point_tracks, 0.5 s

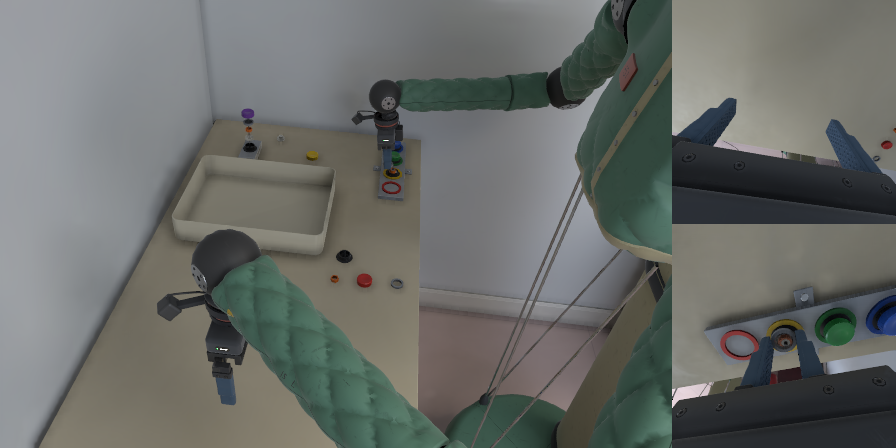R 151 -182 1668, 9 76 64, 12 -64 76, 28. L -146 207 862, -4 75 65, 12 -65 75, 110. Base. Camera 1803, 4 -75 -65
0: (385.5, 124.2, 1.592)
1: (386.6, 165.0, 1.650)
2: (387.4, 155.7, 1.687)
10: (231.6, 308.6, 0.784)
11: (247.7, 327.2, 0.911)
12: (226.4, 399.1, 0.813)
base: (0.000, 0.000, 0.000)

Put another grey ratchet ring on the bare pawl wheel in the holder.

0: (389.3, 126.9, 1.595)
1: (390.4, 166.3, 1.658)
2: (390.9, 159.4, 1.685)
10: (231.7, 308.5, 0.784)
11: (247.7, 327.1, 0.911)
12: (226.5, 399.1, 0.813)
